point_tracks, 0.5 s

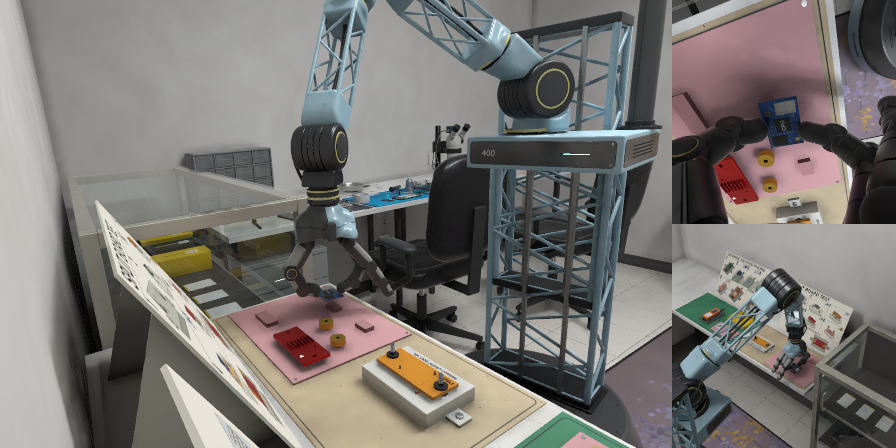R -13 133 809, 5 97 24, 97 -10 21, 31, tips 0 -29 158, 30 108 169, 0 25 160, -30 108 170. Camera 357, -6 -97 -24
0: (324.4, 231.8, 0.781)
1: (315.2, 293.3, 0.804)
2: (340.8, 289.6, 0.814)
3: (0.000, -0.029, 0.158)
4: (0.030, 0.108, 0.169)
5: (0.000, 0.025, 0.160)
6: (-0.030, 0.108, 0.170)

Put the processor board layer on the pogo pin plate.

0: (328.9, 217.7, 0.752)
1: (323.2, 281.4, 0.776)
2: (341.9, 278.8, 0.784)
3: (0.000, -0.027, 0.157)
4: (0.030, 0.109, 0.169)
5: (0.000, 0.023, 0.159)
